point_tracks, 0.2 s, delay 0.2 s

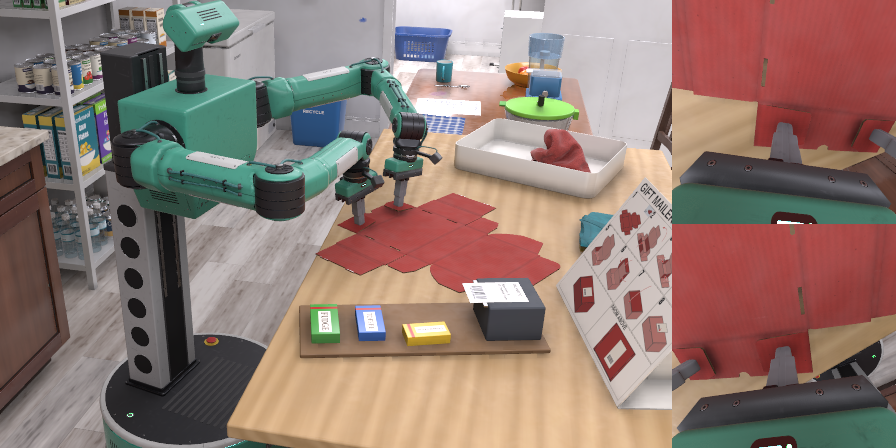R 60 -12 1959, 8 86 50, -70 41 -58, 0. L 170 -61 2066, -11 94 33, -70 16 -70, 0. Base. Camera 838, 1 -91 -42
0: (355.1, 176.7, 1.899)
1: (361.0, 216.8, 1.965)
2: (355.6, 220.0, 1.953)
10: (403.8, 157.7, 2.027)
11: (395.3, 201.1, 2.059)
12: (400.0, 200.0, 2.073)
base: (0.000, 0.000, 0.000)

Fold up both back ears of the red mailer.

0: (343.0, 168.7, 1.826)
1: (349.3, 210.7, 1.892)
2: (343.6, 213.9, 1.880)
10: (426.4, 137.9, 2.041)
11: (417.9, 181.2, 2.074)
12: (422.5, 180.2, 2.088)
